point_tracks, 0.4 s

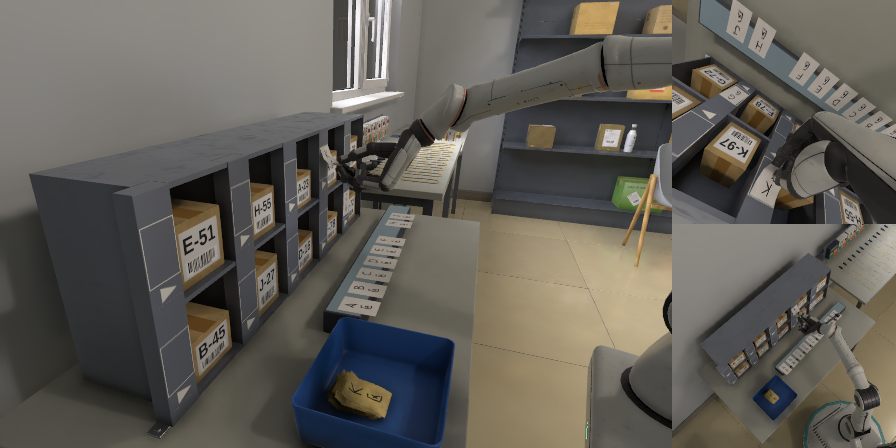R 23 -147 997, -94 -9 32, 1 95 31, 0, tips 21 57 176, 33 76 178, 9 78 177, -14 57 91, -30 56 83. Base. Camera 485, 1 -93 -36
0: (392.2, 165.8, 0.958)
1: (344.1, 159.5, 0.994)
2: (344.2, 167.6, 1.000)
3: (0.021, 0.057, 0.176)
4: (0.033, 0.076, 0.178)
5: (0.009, 0.078, 0.177)
6: (-0.014, 0.057, 0.091)
7: (-0.030, 0.056, 0.083)
base: (0.000, 0.000, 0.000)

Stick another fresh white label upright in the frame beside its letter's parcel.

0: (383.7, 156.4, 0.958)
1: (336.3, 160.3, 1.002)
2: (337.9, 168.2, 1.006)
4: (0.033, 0.076, 0.177)
5: (0.009, 0.077, 0.177)
6: (-0.014, 0.058, 0.092)
